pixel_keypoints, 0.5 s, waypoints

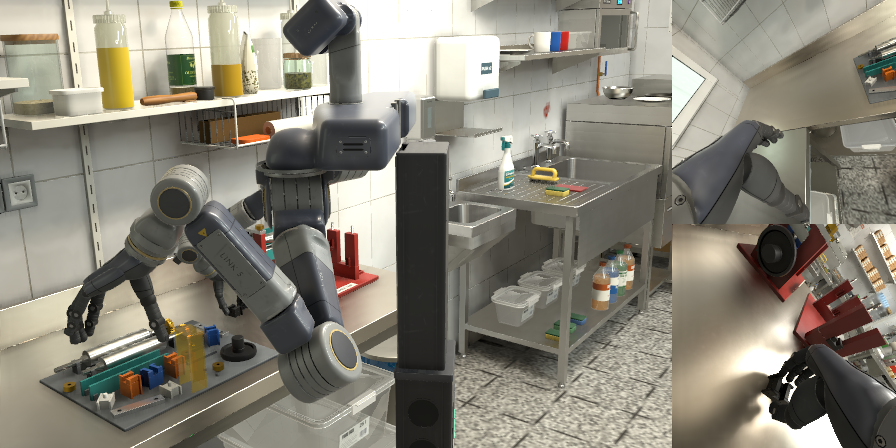R -293 237 2026, 18 97 16, 63 -24 74, 38, tips 15 21 124, 21 73 125, 4 73 125, -12 74 122, -27 76 109. L -305 155 1020, 3 97 26, 98 2 -19, 96, tips 15 12 123, 21 -106 124, 4 -106 125, -13 -107 122, -28 -104 102. Base. Camera 768, -3 -97 -26

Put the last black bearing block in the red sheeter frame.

R389564501391628502403621499t501504500i500496500m500495500r500500500l500500500 L279541500
